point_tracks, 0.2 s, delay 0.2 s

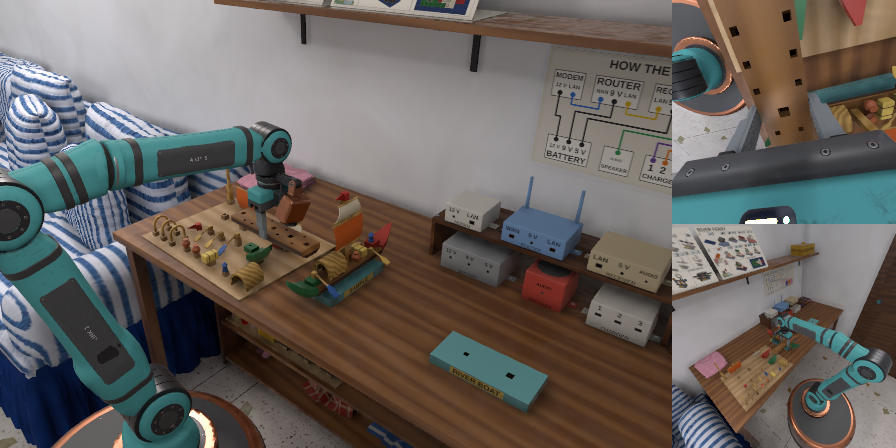R -153 11 1332, 0 87 49, 67 -36 65, 58. Base. Camera 1609, -1 -88 -48
0: (270.0, 183.3, 1.273)
1: (260.9, 233.3, 1.307)
2: (284.4, 221.7, 1.357)
base: (0.000, 0.000, 0.000)

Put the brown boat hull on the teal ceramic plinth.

0: (297.6, 199.3, 1.185)
1: (289.0, 251.9, 1.221)
2: (309.8, 240.3, 1.265)
